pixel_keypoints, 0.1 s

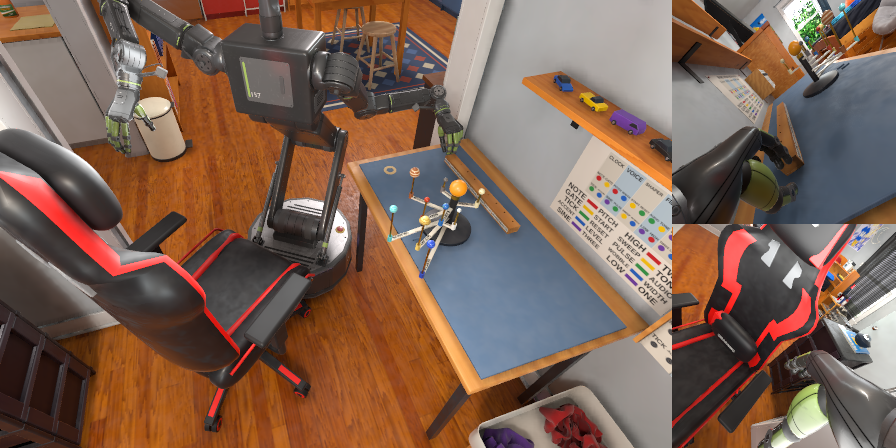R -574 -250 1063, 1 68 74, -30 71 -64, 96, tips 15 -12 123, 21 106 124, 4 106 125, -13 107 122, -28 104 102. L 438 -289 1429, 13 89 44, -29 -39 87, 25, tips 15 -25 124, 23 -65 125, 6 -66 125, -10 -40 66, -21 -39 60. Base. Camera 1604, -1 -67 -74

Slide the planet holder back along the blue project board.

R286314500316355500291388500t500500500 L614349487609393491618398484t500500500i500498501m500497501r500500500l500500500 B500500500
